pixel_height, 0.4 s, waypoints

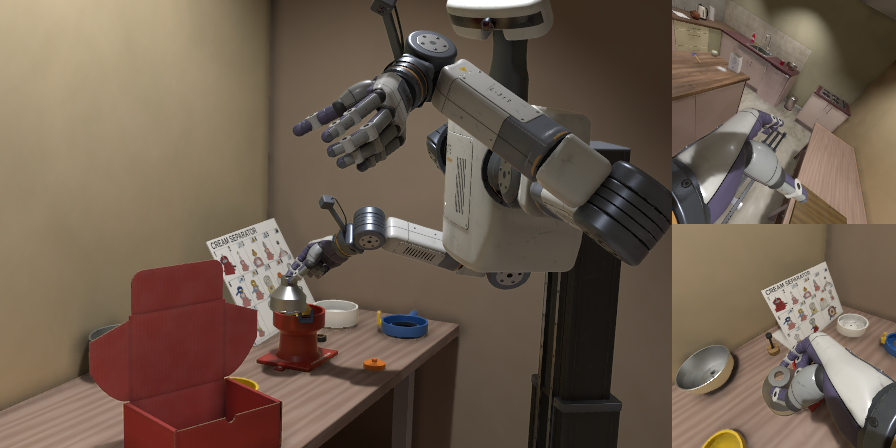R -83 496 2070, -70 71 -13, -18 1 98, 18, tips 15 23 124, 16 67 125, 7 44 63, -10 42 57, -22 41 51. L -19 97 1116, -84 46 -29, -33 -1 94, 96, tips 15 12 123, 21 -106 124, 4 -106 125, -13 -107 122, -28 -104 102. Base. Camera 723, 1 18 98, 100 -3 0

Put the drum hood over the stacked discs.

R299256254500516500485t504524493i503477492m500500500r500500500l501500500 L316133626 B500500500
